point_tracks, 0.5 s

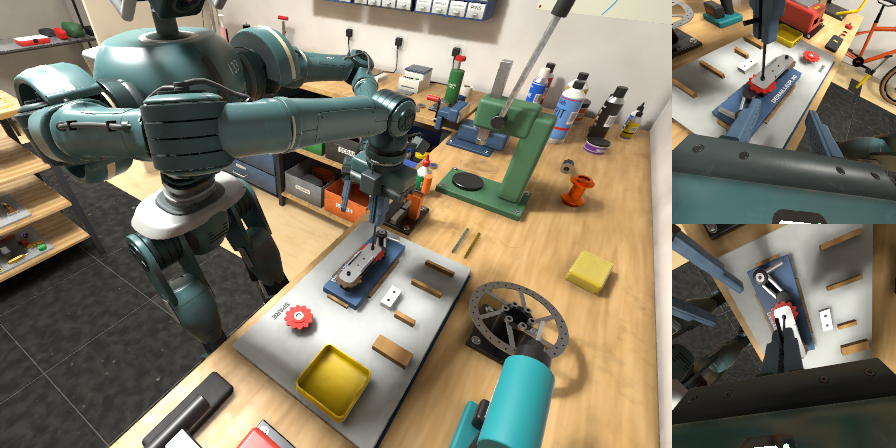R 80 -12 664, -3 77 64, 74 44 -50, 3. L 54 -36 768, -19 91 -38, -98 -15 13, 60. Base. Camera 557, 3 -77 -64
0: (383.4, 162.2, 0.588)
1: (371.2, 214.1, 0.670)
2: (380.7, 219.2, 0.658)
10: (366.8, 162.6, 0.814)
11: (341.3, 204.7, 0.774)
12: (376.4, 209.8, 0.763)
base: (0.000, 0.000, 0.000)

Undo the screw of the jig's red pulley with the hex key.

0: (383.2, 163.5, 0.588)
1: (371.1, 218.8, 0.661)
2: (380.4, 216.7, 0.667)
10: (367.0, 162.8, 0.813)
11: (341.4, 205.0, 0.773)
12: (376.5, 210.0, 0.763)
